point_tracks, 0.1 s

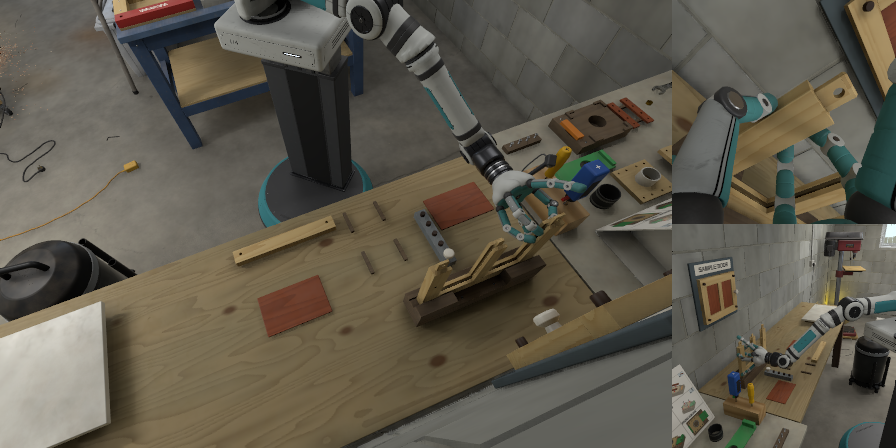R 449 10 764, 37 80 -48, -92 36 -12, 41, tips 0 -24 148, 111 -36 129, 17 26 148, -17 26 148, -112 -37 129. Base. Camera 906, -7 -50 -86
0: (508.9, 186.2, 0.821)
1: (554.7, 222.4, 0.768)
2: (530.5, 232.7, 0.760)
3: (0.000, -0.024, 0.148)
4: (0.111, -0.036, 0.129)
5: (0.017, 0.026, 0.148)
6: (-0.017, 0.026, 0.148)
7: (-0.112, -0.037, 0.129)
base: (0.000, 0.000, 0.000)

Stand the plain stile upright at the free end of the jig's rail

0: (508.4, 186.5, 0.823)
1: (556.6, 221.7, 0.770)
2: (527.2, 234.2, 0.761)
3: (0.000, -0.032, 0.146)
4: (0.112, -0.037, 0.129)
5: (0.022, 0.031, 0.147)
6: (-0.021, 0.031, 0.147)
